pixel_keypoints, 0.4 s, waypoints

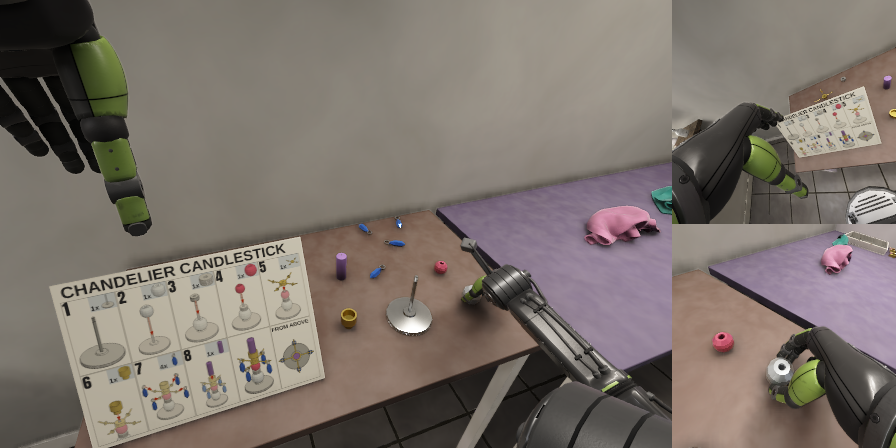R 338 172 789, -25 53 81, 83 -32 46, 37, tips 16 20 124, 24 72 125, 6 73 125, -10 40 63, -21 39 57. L -159 -32 237, 0 82 57, 59 47 -66, 96, tips 15 12 123, 21 -106 124, 4 -106 125, -13 -107 122, -28 -104 102. Base. Camera 624, 0 -82 -58

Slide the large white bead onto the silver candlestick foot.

R672547448632587454642576450t501521495i499488498m500488497r500500496l500500497 L198137503299487503276397502
